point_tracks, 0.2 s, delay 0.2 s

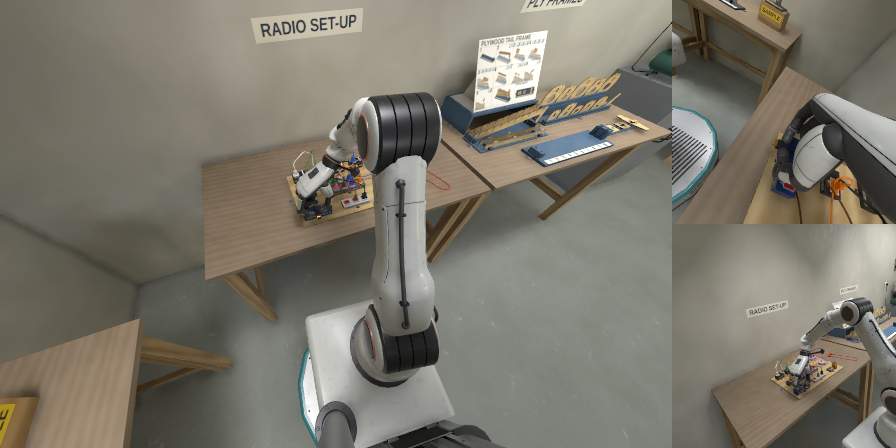R -72 -37 846, 6 71 70, -94 28 -20, 3, tips 24 49 155, 26 82 156, 9 64 89, -14 61 80, -31 60 73. Base. Camera 715, 0 -58 -81
0: (311.5, 187.2, 0.761)
1: (318.7, 212.4, 0.848)
2: (312.9, 214.1, 0.843)
3: (0.024, 0.049, 0.155)
4: (0.026, 0.082, 0.156)
5: (0.009, 0.064, 0.089)
6: (-0.014, 0.061, 0.080)
7: (-0.031, 0.060, 0.073)
base: (0.000, 0.000, 0.000)

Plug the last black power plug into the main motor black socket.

0: (310.9, 188.0, 0.765)
1: (317.9, 213.2, 0.852)
2: (312.9, 214.6, 0.848)
3: (0.025, 0.052, 0.154)
4: (0.027, 0.078, 0.154)
5: (0.009, 0.063, 0.091)
6: (-0.014, 0.060, 0.080)
7: (-0.030, 0.059, 0.073)
